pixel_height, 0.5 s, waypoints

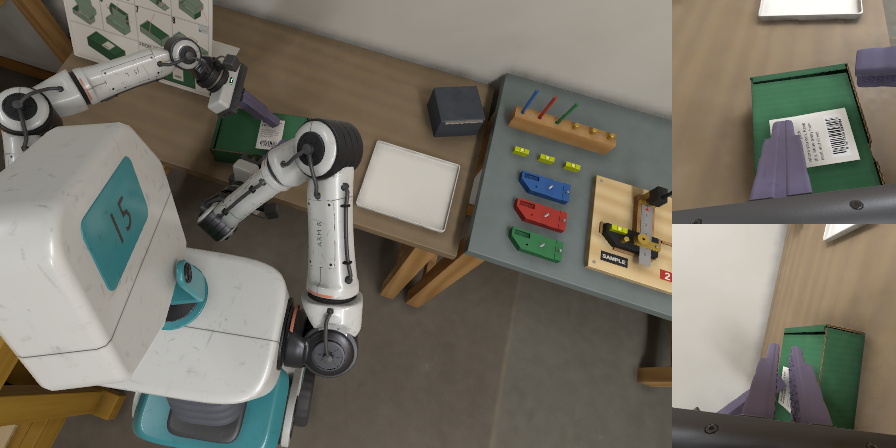R -82 820 507, 43 31 85, -3 94 -33, 12. L -116 851 605, 64 76 -7, -12 0 -99, 0. Base. Camera 929, 4 93 36, 100 -5 0

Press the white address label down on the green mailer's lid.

R322138145499501500528 L269124104500500500520 B500500500
